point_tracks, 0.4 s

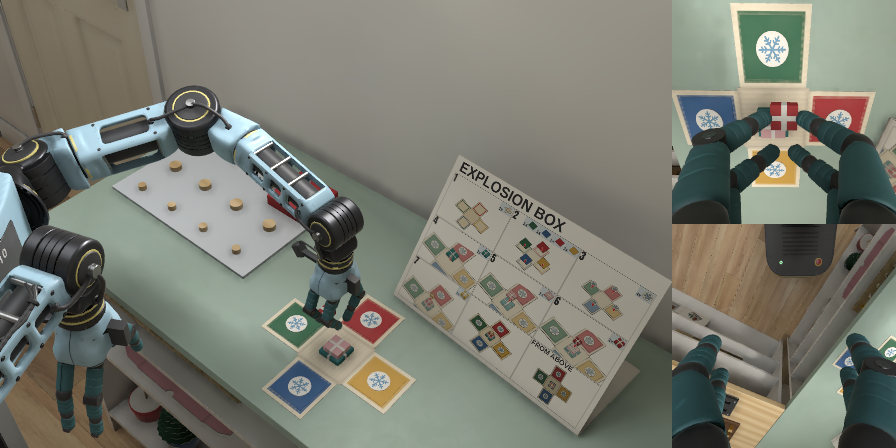R -299 202 995, 0 73 68, 19 -67 72, 112, tips 19 -66 131, 19 66 131, -19 66 131, -19 -66 131. L -3 159 1358, -1 73 69, 66 -52 55, 21, tips 18 18 131, 19 -19 131, -19 -12 129, -19 12 128. Base. Camera 1121, 0 -73 -68
0: (82.2, 319.3, 0.914)
1: (80.8, 423.4, 0.948)
2: (122.5, 339.9, 1.043)
3: (0.019, -0.066, 0.131)
4: (0.019, 0.066, 0.131)
5: (-0.019, 0.066, 0.131)
6: (-0.019, -0.066, 0.131)
10: (334.0, 266.8, 1.276)
11: (340.9, 307.0, 1.369)
12: (325.7, 320.4, 1.347)
13: (0.018, 0.018, 0.131)
14: (0.019, -0.019, 0.131)
15: (-0.019, -0.012, 0.129)
16: (-0.019, 0.012, 0.128)
base: (0.000, 0.000, 0.000)

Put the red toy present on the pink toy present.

0: (82.1, 320.0, 0.913)
1: (80.7, 423.9, 0.948)
2: (122.4, 340.3, 1.042)
10: (344.3, 286.7, 1.254)
11: (348.5, 329.0, 1.343)
12: (338.9, 337.8, 1.329)
13: (0.018, 0.013, 0.129)
14: (0.019, -0.009, 0.127)
15: (-0.019, -0.011, 0.128)
